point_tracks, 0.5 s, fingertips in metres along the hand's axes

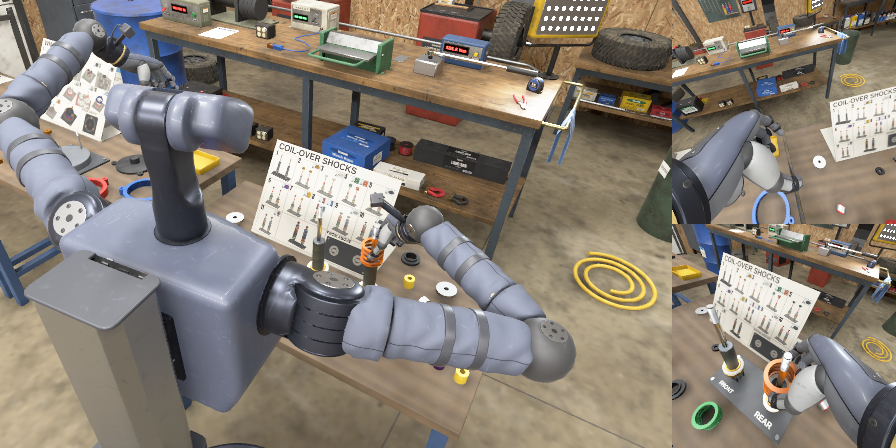R 90 54 1111, -49 63 61, 24 -57 79, 32, tips 15 14 124, 14 78 125, 6 45 63, -10 42 56, -22 42 51. L -462 -345 1268, 36 84 41, -40 53 -75, 47, tips 15 -4 124, 15 -89 125, 6 -43 74, -10 -40 66, -21 -39 59. Base. Camera 1687, 5 -80 -60
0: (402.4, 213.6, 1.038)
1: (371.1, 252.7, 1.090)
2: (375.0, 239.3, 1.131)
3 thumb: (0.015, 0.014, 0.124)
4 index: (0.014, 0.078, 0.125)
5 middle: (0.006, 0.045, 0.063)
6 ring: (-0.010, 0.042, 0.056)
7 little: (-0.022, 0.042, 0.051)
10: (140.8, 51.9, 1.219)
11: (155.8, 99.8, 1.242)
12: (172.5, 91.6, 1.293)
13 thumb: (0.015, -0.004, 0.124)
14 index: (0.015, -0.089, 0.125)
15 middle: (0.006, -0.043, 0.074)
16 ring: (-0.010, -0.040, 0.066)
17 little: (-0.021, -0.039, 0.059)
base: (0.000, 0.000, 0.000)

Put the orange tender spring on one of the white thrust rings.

0: (399.4, 230.5, 1.066)
1: (370.0, 266.1, 1.125)
2: (372.7, 256.4, 1.154)
3 thumb: (0.016, 0.029, 0.122)
4 index: (0.016, 0.063, 0.123)
7 little: (-0.021, 0.041, 0.051)
10: (140.6, 51.9, 1.219)
11: (155.6, 99.9, 1.242)
12: (172.4, 91.6, 1.293)
13 thumb: (0.015, -0.003, 0.124)
15 middle: (0.006, -0.043, 0.075)
